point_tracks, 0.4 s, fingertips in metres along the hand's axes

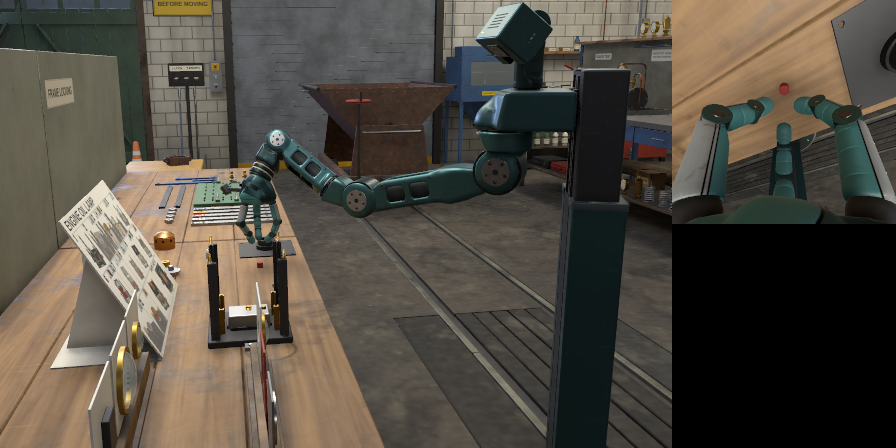R -198 32 1738, 1 97 23, 75 -16 64, 28, tips 0 -22 153, 19 11 153, -19 11 153. Base. Camera 517, -1 -97 -23
0: (256.6, 189.8, 1.710)
1: (250.6, 237.1, 1.722)
2: (265.9, 233.9, 1.753)
3 thumb: (0.000, -0.022, 0.153)
4 index: (0.019, 0.011, 0.153)
5 middle: (-0.019, 0.011, 0.153)
base: (0.000, 0.000, 0.000)

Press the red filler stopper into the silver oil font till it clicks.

0: (257.0, 206.4, 1.720)
1: (250.9, 253.3, 1.733)
2: (266.3, 249.8, 1.764)
